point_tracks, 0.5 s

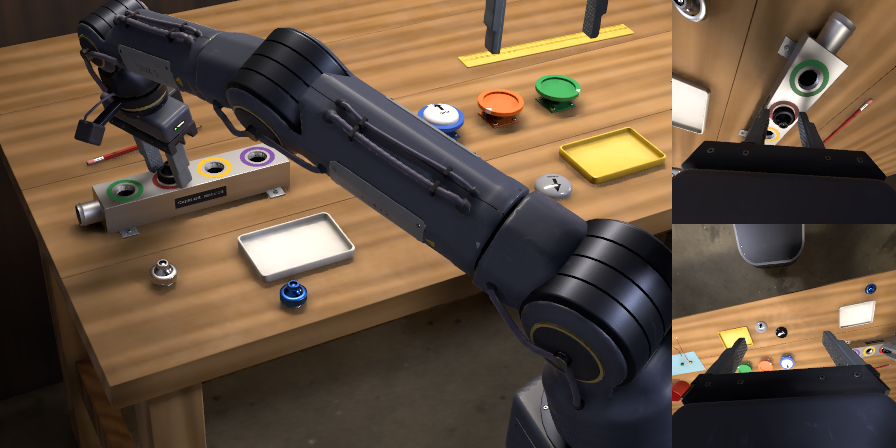R 228 -210 1231, -2 79 61, -94 19 -27, 110. L -212 -70 1416, 14 64 75, -78 -40 49, 41. Camera 876, 2 -79 -61
0: (557.5, -72.2, 1.157)
1: (594.2, 23.3, 1.249)
2: (488.5, 40.2, 1.213)
10: (141.9, 99.0, 1.326)
11: (150.7, 158.8, 1.431)
12: (184.3, 177.0, 1.402)

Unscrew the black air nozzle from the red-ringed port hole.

0: (557.8, -72.3, 1.157)
1: (594.4, 23.3, 1.249)
2: (488.7, 40.1, 1.213)
10: (143.3, 99.8, 1.325)
11: (153.8, 161.8, 1.426)
12: (181.2, 174.0, 1.406)
